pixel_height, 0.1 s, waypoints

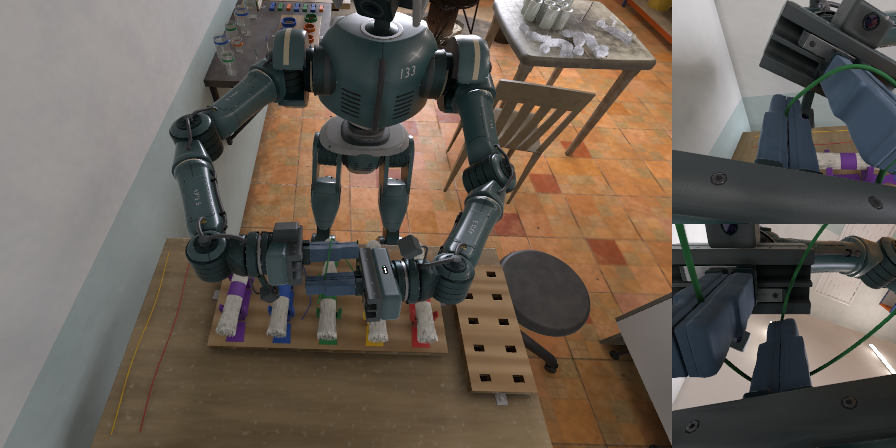R 32 442 253, 100 1 7, -6 57 82, 0. L -23 463 204, -100 1 -6, -6 36 93, 0. Base. Camera 771, 2 83 56, 100 -2 0

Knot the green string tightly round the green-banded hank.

R349249328499500499500 L312289290506499500500 B501500500
